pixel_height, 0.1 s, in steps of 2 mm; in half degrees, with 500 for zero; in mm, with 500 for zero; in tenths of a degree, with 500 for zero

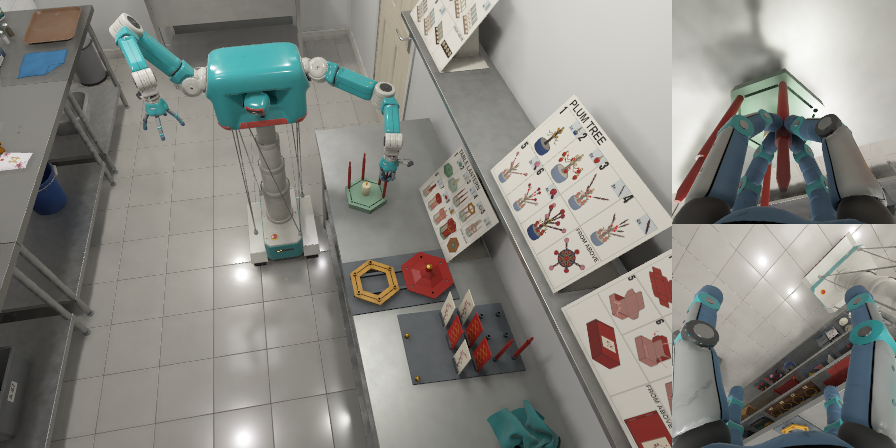R -686 1167 1335, 0 100 0, 99 0 17, 126, tips 0 -73 123, 72 0 123, 0 72 123, -72 0 123. L 225 1422 1285, -3 100 -1, 57 1 -82, 8, tips 0 10 122, 11 0 122, 0 -11 122, -10 0 122. Base. Camera 2451, 0 81 59, 100 0 0

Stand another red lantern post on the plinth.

R163124642 L385178511500500500492t500484490i478504486m500520487r521504487 B500500500
